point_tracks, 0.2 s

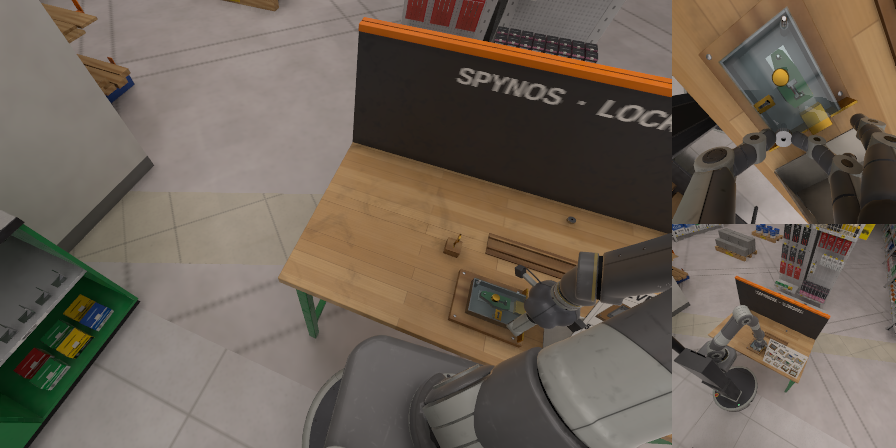R 474 245 805, 0 54 84, 86 -43 28, 19, tips 0 -23 176, 30 95 176, 0 19 178, -30 95 176. Base. Head 17 58. Camera 1735, 0 -54 -84
0: (548.9, 304.5, 0.703)
1: (516.6, 323.6, 0.799)
2: (527.3, 315.7, 0.810)
3: (0.000, -0.023, 0.176)
4: (0.030, 0.095, 0.176)
5: (0.000, 0.019, 0.178)
6: (-0.030, 0.095, 0.176)
base: (0.000, 0.000, 0.000)
head: (0.297, 1.004)

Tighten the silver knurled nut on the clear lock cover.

0: (549.3, 304.7, 0.702)
1: (514.9, 321.4, 0.801)
2: (529.7, 318.3, 0.805)
3: (0.000, -0.024, 0.176)
4: (0.030, 0.094, 0.176)
5: (0.000, 0.021, 0.178)
6: (-0.030, 0.096, 0.175)
